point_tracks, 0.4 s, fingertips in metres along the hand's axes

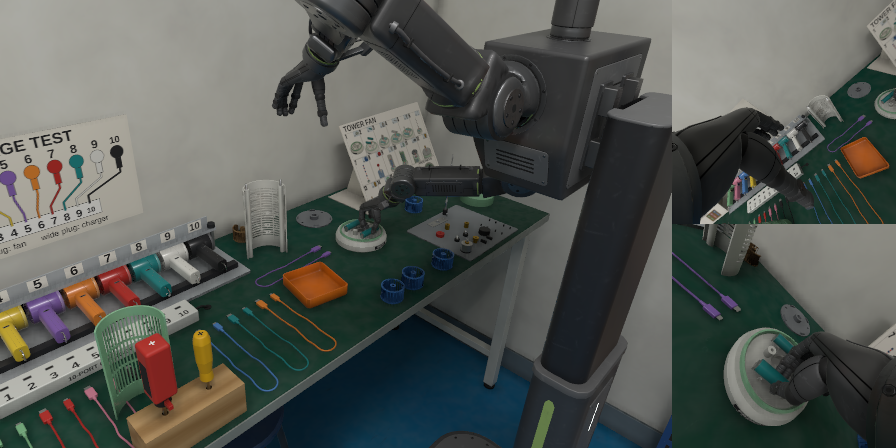R 97 15 1515, -2 88 47, -75 -33 58, 11, tips 12 27 104, 17 50 105, 5 50 105, -9 36 47, -18 35 43. L -57 -207 998, -2 88 48, 70 35 -62, 81, tips 13 10 103, 18 -89 104, 3 -90 105, -11 -90 102, -24 -88 86. Base. Camera 1582, 2 -88 -48
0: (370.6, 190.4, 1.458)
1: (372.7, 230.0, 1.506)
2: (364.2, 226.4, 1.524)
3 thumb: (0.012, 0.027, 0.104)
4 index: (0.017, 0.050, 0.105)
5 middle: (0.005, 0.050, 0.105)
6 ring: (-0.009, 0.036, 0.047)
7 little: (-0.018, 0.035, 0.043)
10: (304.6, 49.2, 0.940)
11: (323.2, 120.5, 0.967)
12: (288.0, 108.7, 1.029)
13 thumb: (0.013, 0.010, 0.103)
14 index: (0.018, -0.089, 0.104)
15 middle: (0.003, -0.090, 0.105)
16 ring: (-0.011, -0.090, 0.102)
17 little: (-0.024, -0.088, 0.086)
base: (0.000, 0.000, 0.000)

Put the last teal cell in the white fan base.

0: (370.5, 190.2, 1.458)
1: (373.2, 229.9, 1.504)
2: (363.6, 225.9, 1.525)
3 thumb: (0.012, 0.024, 0.104)
4 index: (0.016, 0.053, 0.105)
5 middle: (0.005, 0.053, 0.105)
6 ring: (-0.009, 0.036, 0.046)
10: (304.7, 49.2, 0.941)
11: (323.2, 120.5, 0.967)
12: (288.0, 108.7, 1.029)
